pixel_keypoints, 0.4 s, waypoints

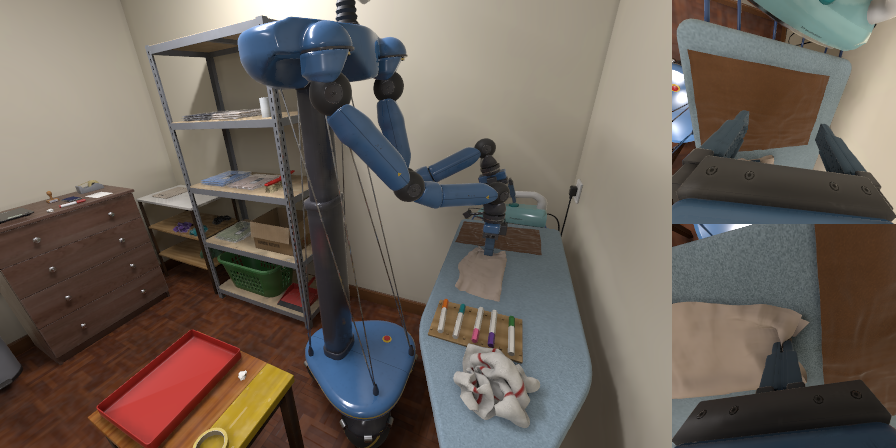R 558 101 1095, 8 92 39, 50 -38 78, 2. L 653 -88 1199, 36 90 22, 79 -17 -59, 94. Base. Camera 1476, -8 -91 -41

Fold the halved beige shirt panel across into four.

R654498498649546494650540502 L653424500 B500500500
